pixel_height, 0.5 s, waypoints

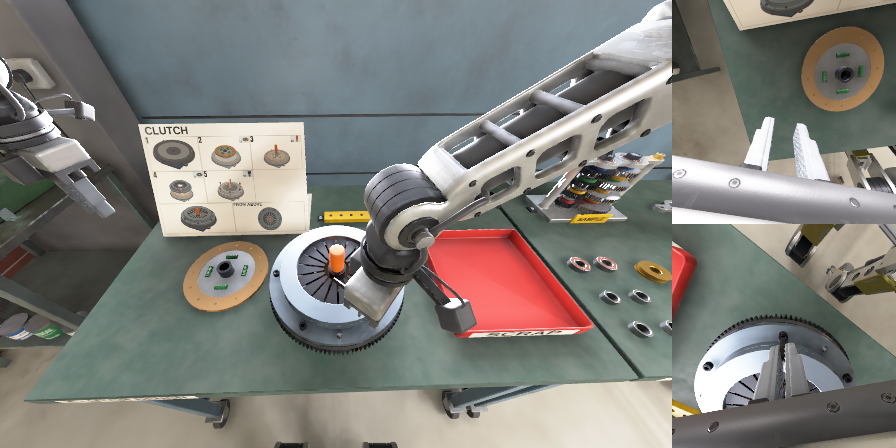R 62 341 153, 0 100 0, -63 0 -77, 5. L -419 257 298, 0 100 0, 94 0 -34, 24. Base. Head 0 45. Camera 490, 0 71 71, 100 0 0

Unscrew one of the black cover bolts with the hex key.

R378307147500634500495 L096206233 B500500500
